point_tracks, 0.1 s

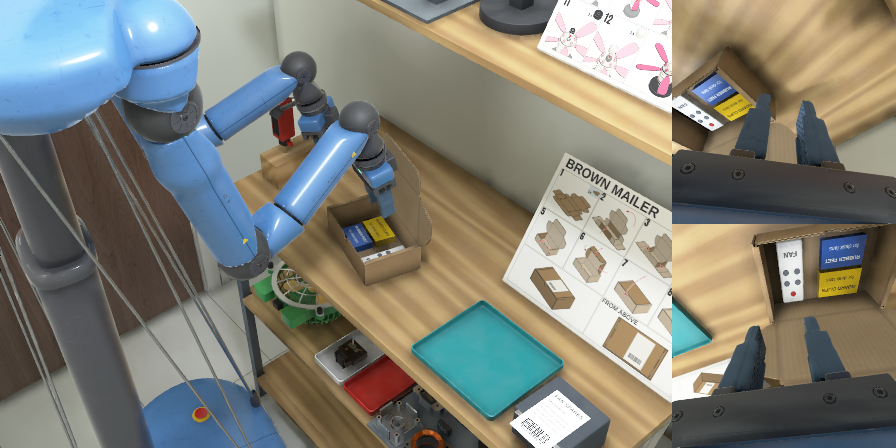R 92 -43 1705, 22 65 73, -44 -60 67, 40. L -10 -161 1906, 30 72 62, 35 -69 64, 28. Base. Camera 1282, -5 -75 -65
0: (369.2, 159.8, 1.618)
1: (387.8, 210.7, 1.685)
2: (373.6, 193.2, 1.725)
10: (313.6, 108.3, 1.832)
11: (334.2, 144.6, 1.922)
12: (326.8, 158.2, 1.891)
base: (0.000, 0.000, 0.000)

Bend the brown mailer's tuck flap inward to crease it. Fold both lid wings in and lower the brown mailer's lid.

0: (374.6, 161.7, 1.598)
1: (394.8, 205.2, 1.680)
2: (376.1, 190.0, 1.710)
10: (320.1, 102.2, 1.832)
11: (341.9, 142.3, 1.912)
12: (330.8, 154.3, 1.883)
